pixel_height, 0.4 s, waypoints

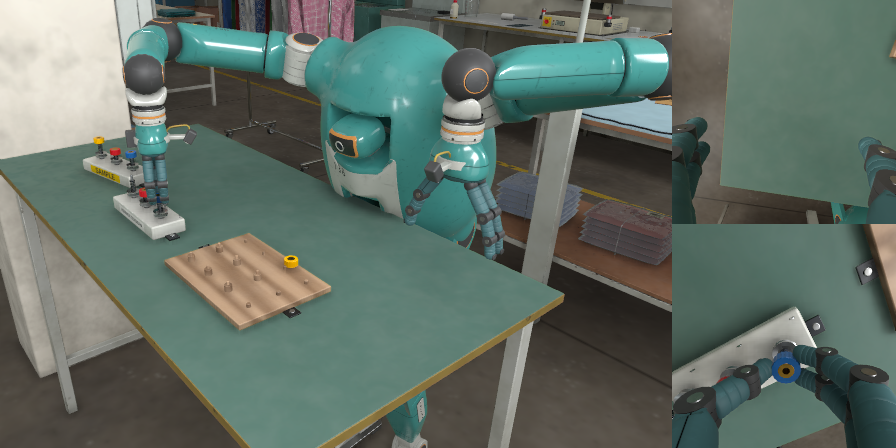R -342 453 1069, 0 100 0, 26 -1 -97, 16, tips 0 -17 145, 12 16 146, -12 16 146. L 182 391 801, 0 100 0, -74 0 67, 126, tips 0 75 145, 12 -74 147, -12 -74 147. Camera 531, 1 43 90, 100 -2 0

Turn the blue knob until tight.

R159194078500604499485t500511496i500492497m500492497 L450230139
